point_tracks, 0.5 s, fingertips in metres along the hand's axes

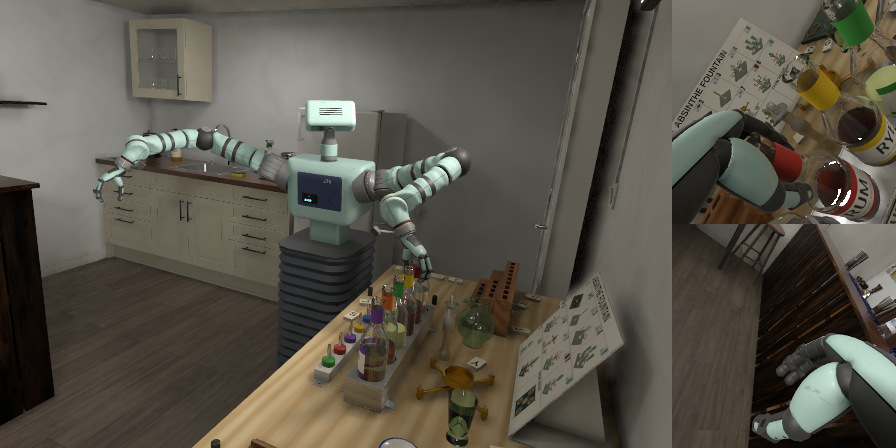R -796 -90 1547, -7 97 25, -82 9 -56, 44, tips 12 11 104, 18 68 105, 3 68 106. L 221 147 1229, -1 97 25, -68 -19 71, 32, tips 13 -17 105, 18 -61 105, 3 -61 106. Base. Camera 1448, 6 -97 -25
0: (107.3, 163.5, 1.517)
1: (119.6, 197.0, 1.565)
2: (99.3, 198.1, 1.529)
3 thumb: (0.012, 0.011, 0.104)
4 index: (0.018, 0.068, 0.105)
5 middle: (0.003, 0.068, 0.106)
10: (416.2, 234.2, 1.198)
11: (406.5, 272.8, 1.247)
12: (421.4, 277.9, 1.211)
13 thumb: (0.013, -0.017, 0.105)
14 index: (0.018, -0.061, 0.105)
15 middle: (0.003, -0.061, 0.106)
base: (0.000, 0.000, 0.000)

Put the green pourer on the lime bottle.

0: (107.4, 163.5, 1.517)
1: (119.6, 196.9, 1.565)
2: (99.3, 198.0, 1.529)
5 middle: (0.003, 0.069, 0.106)
10: (416.2, 234.1, 1.198)
11: (404.6, 272.1, 1.252)
12: (423.3, 278.4, 1.206)
13 thumb: (0.013, -0.011, 0.105)
14 index: (0.018, -0.068, 0.105)
15 middle: (0.003, -0.068, 0.106)
